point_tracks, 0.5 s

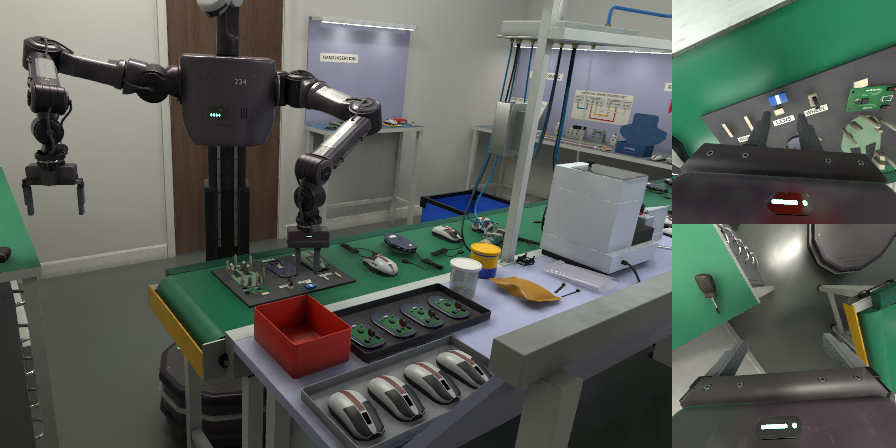R -731 -37 1392, -6 95 32, 97 -2 23, 110. L -81 126 1464, -6 95 32, -98 0 -18, 37. Base. Camera 642, 6 -95 -32
0: (50.3, 164.0, 1.354)
1: (28.0, 209.3, 1.377)
2: (82.4, 208.7, 1.407)
10: (307.5, 227.5, 1.426)
11: (295.3, 268.9, 1.459)
12: (316.0, 268.5, 1.469)
base: (0.000, 0.000, 0.000)

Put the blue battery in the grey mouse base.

0: (50.4, 163.9, 1.354)
1: (28.0, 209.2, 1.377)
2: (82.4, 208.7, 1.407)
10: (312.2, 234.9, 1.415)
11: (301.1, 278.1, 1.438)
12: (319.1, 274.3, 1.469)
